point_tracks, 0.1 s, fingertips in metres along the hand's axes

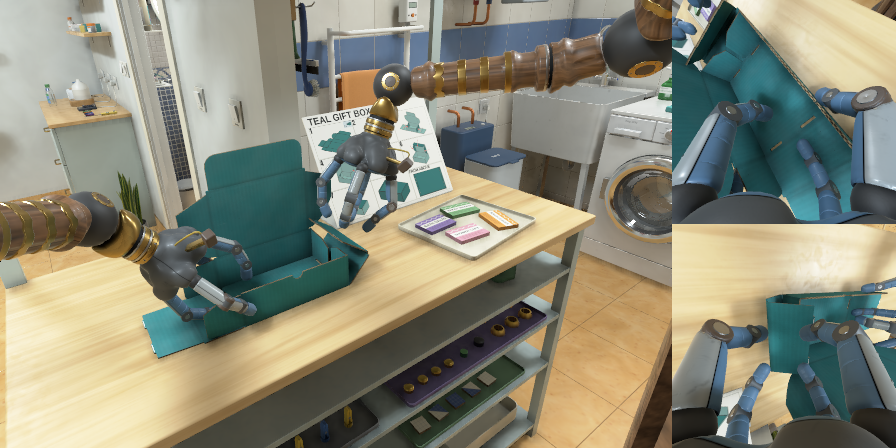R 26 -15 929, -32 93 20, -93 -34 10, 69, tips 0 -44 179, 44 0 179, 0 44 179, -45 0 178. L -196 124 827, 61 46 65, 54 35 -76, 147, tips 0 71 179, 35 0 179, 0 -95 181, -43 -1 178. Base. Camera 1377, -4 -90 -44
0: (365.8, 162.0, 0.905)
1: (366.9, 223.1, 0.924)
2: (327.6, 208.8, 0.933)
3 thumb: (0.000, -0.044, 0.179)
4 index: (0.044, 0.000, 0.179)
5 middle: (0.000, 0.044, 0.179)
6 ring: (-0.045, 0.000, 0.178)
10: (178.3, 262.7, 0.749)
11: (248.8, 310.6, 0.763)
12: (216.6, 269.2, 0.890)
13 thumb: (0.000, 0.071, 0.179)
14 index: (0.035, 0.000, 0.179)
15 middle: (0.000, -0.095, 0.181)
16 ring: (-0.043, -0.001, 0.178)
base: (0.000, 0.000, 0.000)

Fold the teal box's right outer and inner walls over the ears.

0: (365.7, 162.2, 0.905)
1: (366.8, 223.3, 0.925)
2: (327.5, 209.0, 0.934)
3 thumb: (0.000, -0.045, 0.179)
6 ring: (-0.044, 0.000, 0.178)
10: (178.5, 265.1, 0.751)
11: (247.6, 310.0, 0.771)
12: (218.5, 272.2, 0.887)
13 thumb: (0.000, 0.066, 0.178)
15 middle: (0.000, -0.088, 0.183)
16 ring: (-0.048, 0.001, 0.180)
